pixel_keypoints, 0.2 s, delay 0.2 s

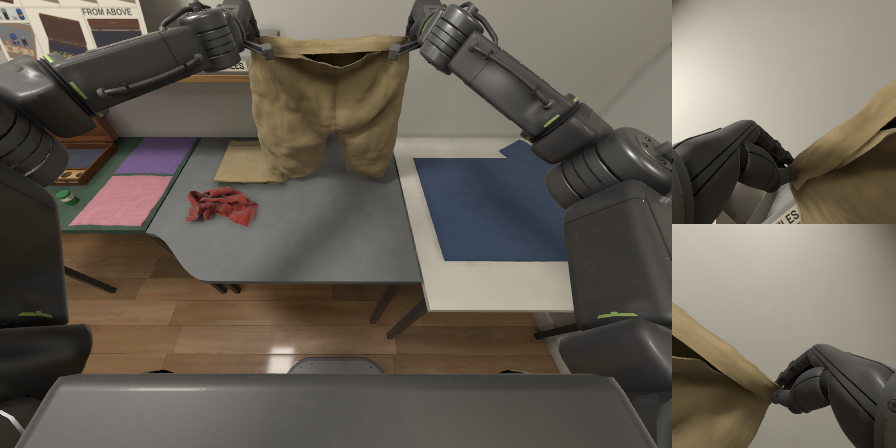R 168 -419 506, 0 -21 98, 0 -98 -21, 0, tips 13 34 105, 18 48 106, 4 46 108, -10 38 102, -23 40 92. L -184 -420 506, 0 -21 98, 0 98 21, 0, tips 12 -32 105, 19 -44 106, 3 -43 107, -11 -38 102, -23 -40 92. Base. Head 0 54. Camera 635, 0 -58 -81

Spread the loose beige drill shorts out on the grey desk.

R593213531571275525571260528t505535479i498478490m500485492r500501500l500501500 L397215533421275526420260529t505465480i496523488m501514492r500499501l500500500
